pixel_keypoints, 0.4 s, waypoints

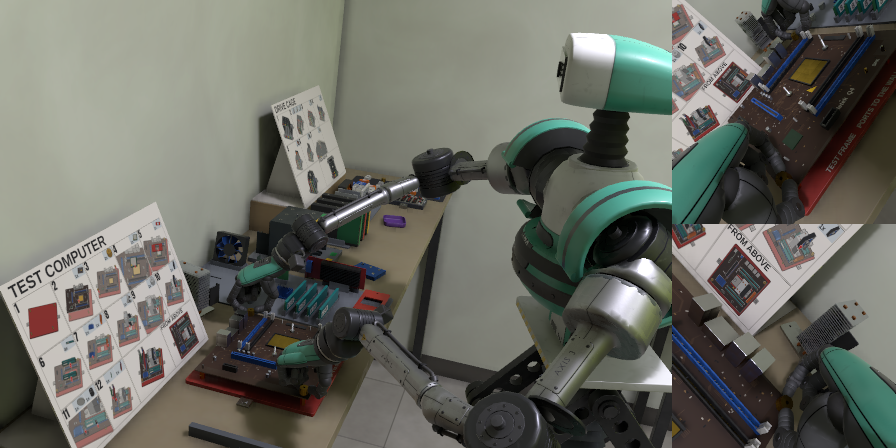R -181 193 1471, -12 93 34, -99 -12 -3, 2, tips 13 35 106, 18 61 108, 6 44 63, -10 42 56, -22 41 51. L -58 300 1220, -11 92 37, 76 32 -56, 2, tips 23 -35 107, 18 -61 109, 6 -45 63, -10 -42 57, -22 -41 51. Base. Camera 1565, 10 -93 -35

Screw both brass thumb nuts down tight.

R418558501421634503407635498t500498500i500501500m500499500r500499501l500499501 L474664501474755502460748499t500503501i500497500m500501501r501501500l500500500 B500500500
